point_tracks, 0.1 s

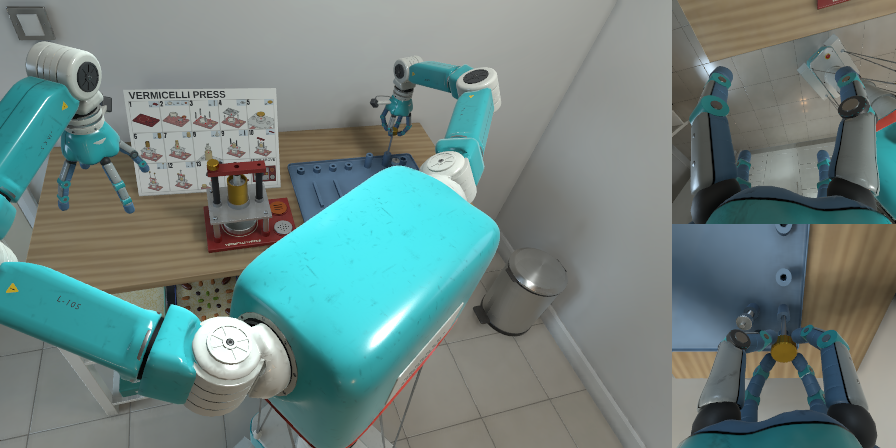R 186 -305 1435, -12 67 74, 49 -61 63, 27, tips 0 -19 123, 21 0 123, 0 21 123, -22 0 123. L -401 -69 770, -11 67 73, 67 -49 56, 126, tips 0 73 123, 73 0 123, 0 -73 123, -73 0 123. Base. Camera 973, 12 -67 -73
0: (400.7, 96.6, 1.346)
1: (389.4, 132.5, 1.420)
2: (395.3, 125.6, 1.450)
3: (0.000, -0.019, 0.123)
4: (0.021, 0.000, 0.123)
5: (0.000, 0.021, 0.123)
6: (-0.022, 0.000, 0.123)
10: (84.3, 126.4, 0.682)
11: (143.2, 166.1, 0.810)
12: (62.5, 203.3, 0.729)
13: (0.000, 0.073, 0.123)
14: (0.073, 0.000, 0.123)
15: (0.000, -0.073, 0.123)
16: (-0.073, 0.000, 0.123)
base: (0.000, 0.000, 0.000)

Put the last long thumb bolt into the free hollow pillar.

0: (400.7, 96.6, 1.346)
1: (390.5, 131.1, 1.426)
2: (394.1, 126.9, 1.444)
3: (0.000, -0.015, 0.123)
4: (0.014, 0.000, 0.123)
5: (0.000, 0.018, 0.123)
6: (-0.017, 0.000, 0.123)
10: (84.2, 126.4, 0.682)
11: (143.1, 166.1, 0.811)
12: (62.5, 203.2, 0.729)
